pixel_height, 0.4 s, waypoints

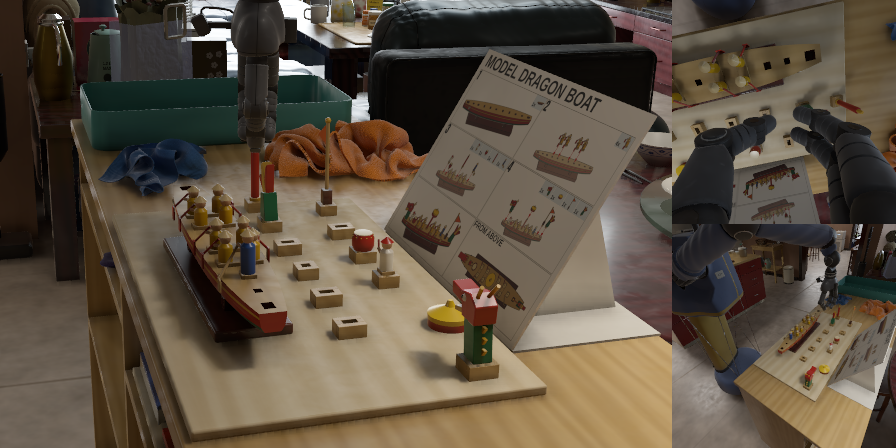R -98 353 1409, -2 100 5, -4 -5 100, 20, tips 0 -22 176, 15 21 178, -15 20 178. Camera 525, 1 32 95, 100 -2 0

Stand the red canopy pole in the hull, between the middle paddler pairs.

R258116158500448501499t500500500i500500500m500500500
